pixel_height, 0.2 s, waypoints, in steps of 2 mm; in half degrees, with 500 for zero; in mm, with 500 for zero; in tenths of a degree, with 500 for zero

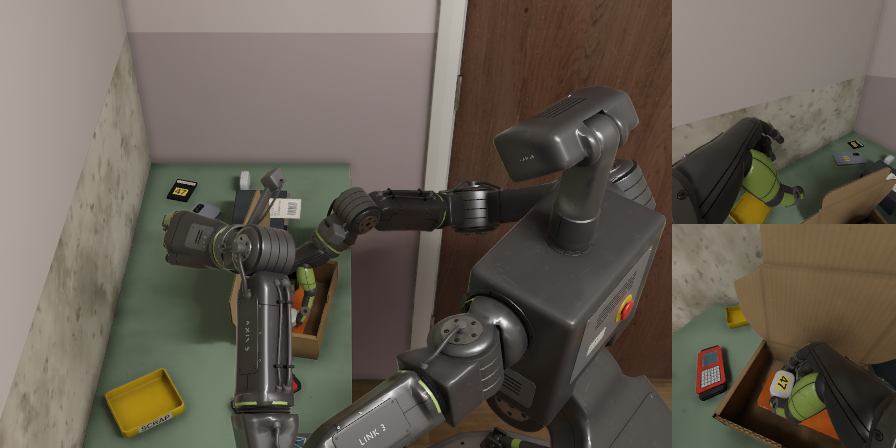R -89 1197 1026, -10 82 -56, -98 0 17, 23, tips 15 22 124, 15 76 125, 6 45 62, -10 43 56, -22 42 51. L -206 939 954, -9 80 60, 95 26 -19, 48, tips 15 -3 124, 15 -90 125, 6 -43 74, -10 -40 66, -21 -39 60. Base. Camera 2001, 0 69 72, 100 0 0

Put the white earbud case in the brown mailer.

R285316399500502500486t502518496i502481496m500499501r500500500l501499501 L198238531500500500501t500500500i500501500m500500500r500500500l500500500 B500500500
